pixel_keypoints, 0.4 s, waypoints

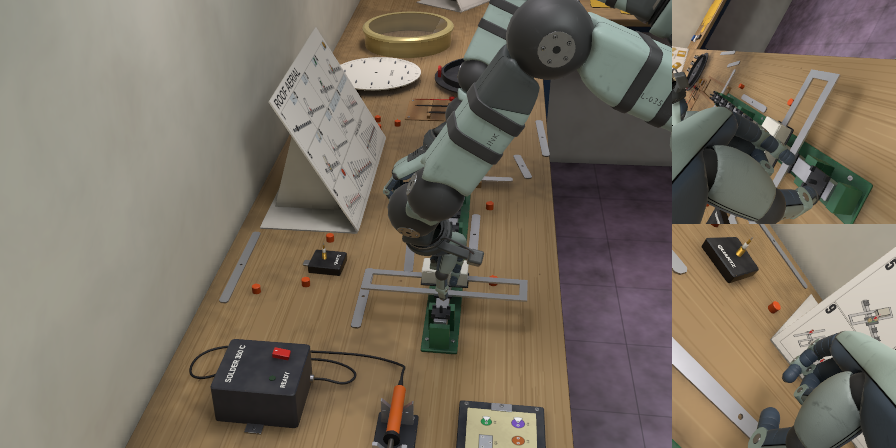R 138 -35 1584, 5 86 51, -99 -3 13, 16, tips 14 19 91, 14 59 92, 6 36 62, -8 34 56. L 165 91 1242, 4 86 51, -47 46 -75, 14, tips 12 -21 104, 13 -58 105, 5 -36 62, -9 -34 55. Base. Camera 1638, -5 -86 -51

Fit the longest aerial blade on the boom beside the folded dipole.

R573427522581512521565511521t500500500i499501501m500500500r500500501 L613485500608599501615583498t500500500i500500500m500500500r500500500 B500500500
